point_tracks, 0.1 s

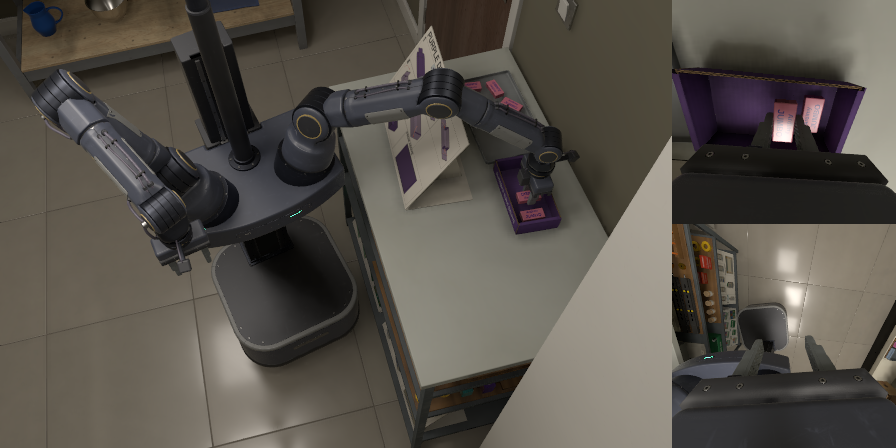R -320 87 1440, 6 51 86, -90 40 -17, 60. L 525 -79 1751, 6 50 86, 16 85 -51, 29. Base. Camera 1545, -6 -51 -86
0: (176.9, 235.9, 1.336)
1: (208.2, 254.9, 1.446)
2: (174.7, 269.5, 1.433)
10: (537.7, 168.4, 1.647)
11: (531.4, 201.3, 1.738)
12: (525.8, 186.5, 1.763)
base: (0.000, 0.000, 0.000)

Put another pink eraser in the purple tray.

0: (176.8, 236.0, 1.336)
1: (208.2, 254.9, 1.446)
2: (174.7, 269.5, 1.433)
10: (536.3, 174.0, 1.666)
11: (529.6, 204.7, 1.759)
12: (525.3, 193.3, 1.779)
base: (0.000, 0.000, -0.001)
